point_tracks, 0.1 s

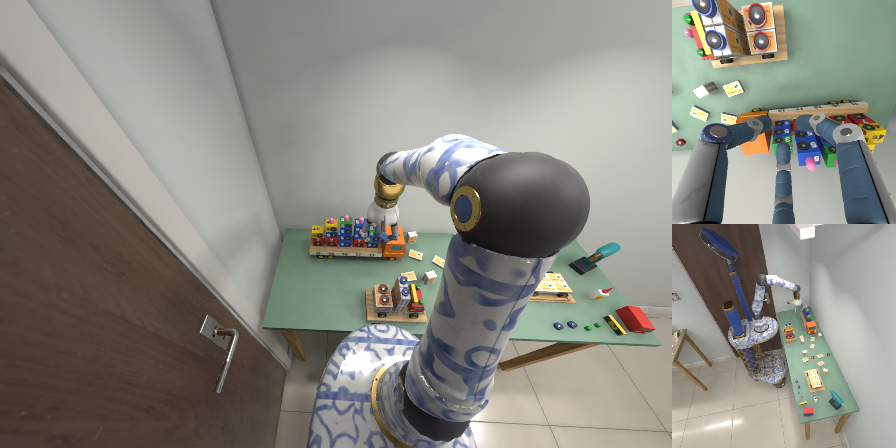R 129 37 699, 0 65 76, -79 -47 40, 33, tips 0 -25 147, 22 12 146, -21 12 147. Base. Camera 800, 0 -66 -75
0: (382.7, 208.0, 0.608)
1: (383.8, 239.2, 0.689)
2: (369.1, 230.8, 0.710)
3: (0.000, -0.025, 0.147)
4: (0.022, 0.012, 0.146)
5: (-0.021, 0.012, 0.147)
base: (0.000, 0.000, 0.000)

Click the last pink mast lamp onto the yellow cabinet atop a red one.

0: (405.3, 219.5, 0.582)
1: (404.6, 249.7, 0.664)
2: (387.6, 242.8, 0.681)
3: (0.000, -0.024, 0.146)
4: (0.022, 0.011, 0.146)
5: (-0.021, 0.011, 0.146)
